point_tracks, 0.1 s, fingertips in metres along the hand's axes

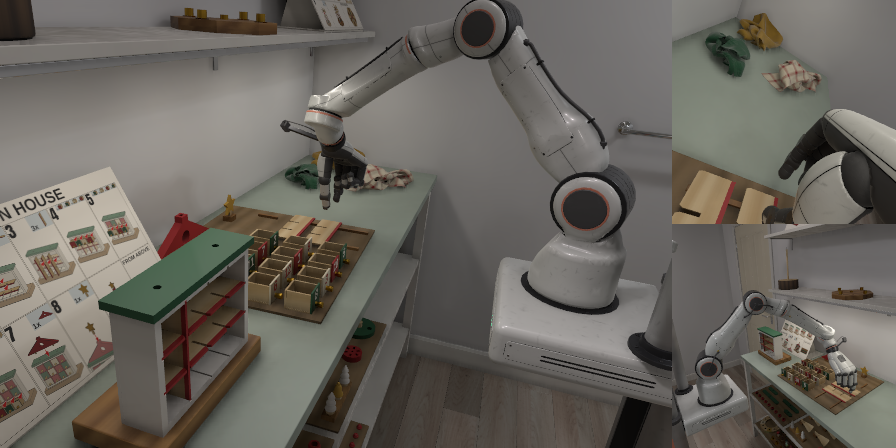R -11 -69 1415, -11 91 40, 45 -31 84, 23, tips 21 36 177, 22 97 178, 9 62 105, -14 57 94, -30 55 84. Base. Camera 1427, 7 -92 -38
0: (335.6, 155.8, 1.367)
1: (327.3, 200.0, 1.397)
2: (334.4, 195.7, 1.433)
3 thumb: (0.021, 0.036, 0.177)
4 index: (0.022, 0.097, 0.178)
5 middle: (0.009, 0.062, 0.105)
6 ring: (-0.014, 0.057, 0.094)
7 little: (-0.030, 0.055, 0.084)
base: (0.000, 0.000, 0.000)

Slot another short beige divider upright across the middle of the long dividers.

0: (335.4, 157.7, 1.368)
1: (327.0, 201.8, 1.398)
2: (334.1, 197.5, 1.434)
5 middle: (0.009, 0.062, 0.106)
6 ring: (-0.015, 0.057, 0.093)
7 little: (-0.030, 0.056, 0.084)
